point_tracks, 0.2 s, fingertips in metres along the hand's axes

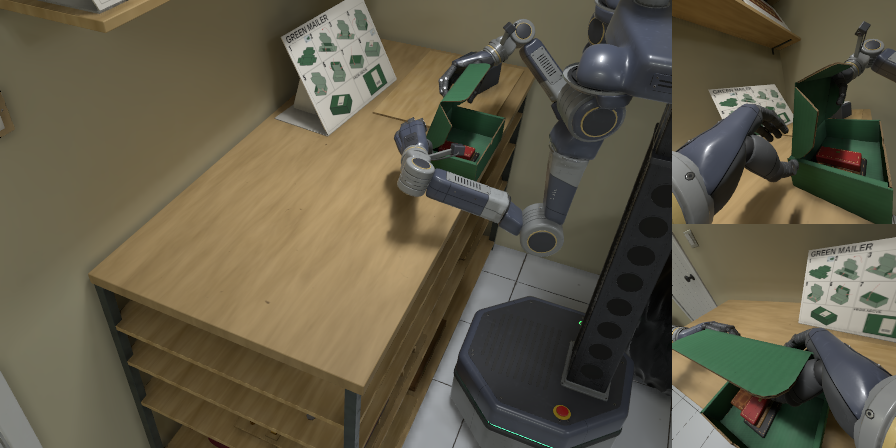R 325 -342 1646, -28 96 -10, -95 -25 20, 50, tips 15 14 125, 21 79 126, 4 79 125, -12 79 122, -28 82 109. L 225 -207 1549, 36 3 93, 31 94 -15, 46, tips 15 -17 124, 21 -77 125, 4 -77 125, -13 -78 122, -28 -80 109. Base. Camera 1762, 0 -77 -64
0: (468.8, 52.4, 1.658)
1: (470.3, 97.2, 1.639)
2: (444.3, 91.7, 1.653)
3 thumb: (0.015, 0.014, 0.125)
4 index: (0.021, 0.079, 0.126)
5 middle: (0.004, 0.079, 0.125)
6 ring: (-0.012, 0.079, 0.122)
7 little: (-0.028, 0.082, 0.109)
10: (413.2, 131.9, 1.437)
11: (429.3, 152.1, 1.544)
12: (420.5, 128.1, 1.554)
13 thumb: (0.015, -0.017, 0.124)
14 index: (0.021, -0.077, 0.125)
15 middle: (0.004, -0.077, 0.125)
16 ring: (-0.013, -0.078, 0.122)
17 little: (-0.028, -0.080, 0.109)
base: (0.000, 0.000, 0.000)

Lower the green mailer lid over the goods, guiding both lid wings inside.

0: (469.0, 55.8, 1.676)
1: (470.4, 99.3, 1.651)
2: (444.5, 93.6, 1.665)
6 ring: (-0.012, 0.080, 0.122)
10: (413.3, 132.0, 1.437)
11: (429.3, 152.3, 1.544)
12: (420.5, 128.1, 1.554)
13 thumb: (0.015, -0.016, 0.124)
16 ring: (-0.012, -0.078, 0.122)
